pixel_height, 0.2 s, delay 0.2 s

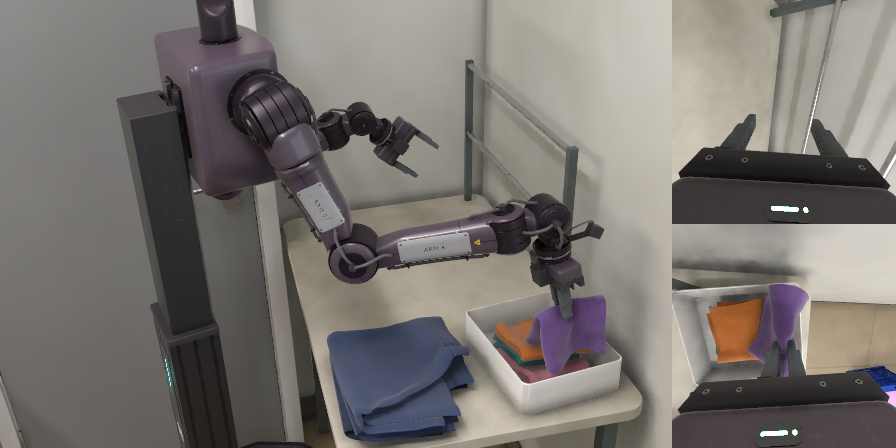R 380 888 1249, 20 98 -5, 29 -11 -95, 9. L 168 813 1836, 74 64 19, 62 -76 16, 80. Base. Camera 1081, -3 47 88, 100 7 0

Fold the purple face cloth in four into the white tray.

R561316174492500502495 L422158268 B500500500
